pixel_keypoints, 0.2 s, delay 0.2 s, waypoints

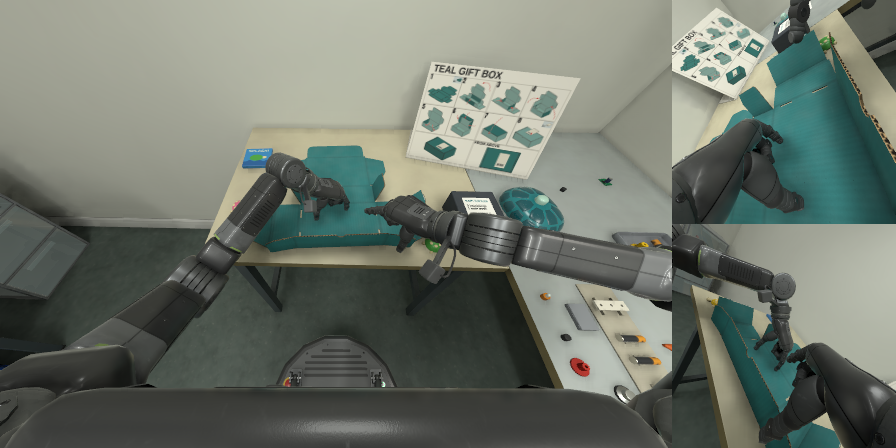R 113 12 529, -23 32 92, -63 -77 11, 72, tips 15 -12 123, 15 105 124, 6 43 74, -10 40 66, -21 39 59. L -11 -36 684, 0 56 83, -91 34 -23, 57, tips 12 3 124, 14 -95 126, 6 -44 69, -10 -41 62, -21 -40 56. Base. Head 0 52. Camera 556, 0 -57 -82

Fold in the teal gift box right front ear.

R588486551571534543541492527t500500500i500500500m500500501r500500500l500500500 L495444512486489511504480507t503495501i501503501m500501497r499499497l500499498 B500499500 E500499
